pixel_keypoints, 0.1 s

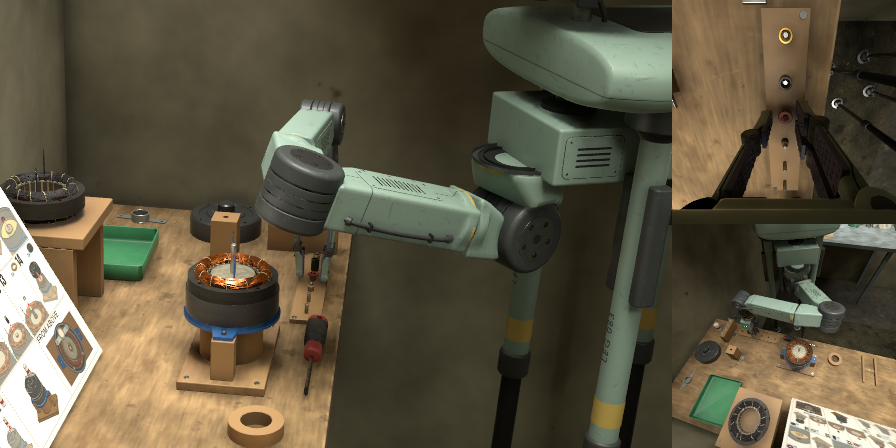R -38 69 1851, -6 93 36, 100 8 -4, 28. Base. Camera 768, 6 -93 -36

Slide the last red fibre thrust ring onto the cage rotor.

R480459500467559500485561500 B500500500
